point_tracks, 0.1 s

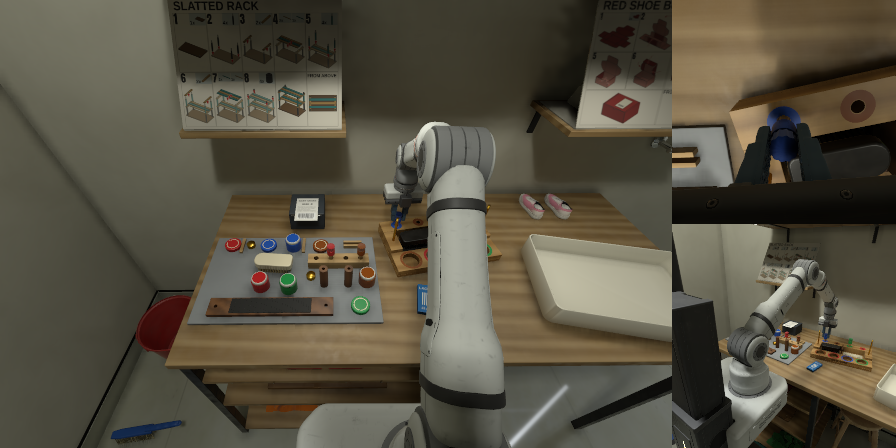R 204 -24 958, 0 72 70, 100 -4 4, 22. Base. Head 0 44. Camera 733, 0 -72 -69
0: (403.2, 186.2, 0.874)
1: (390.8, 215.9, 0.957)
2: (403.5, 215.5, 0.959)
base: (0.000, 0.000, 0.000)
head: (0.000, 0.767)

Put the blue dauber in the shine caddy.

0: (403.2, 186.3, 0.874)
1: (392.3, 216.0, 0.957)
2: (402.1, 215.7, 0.958)
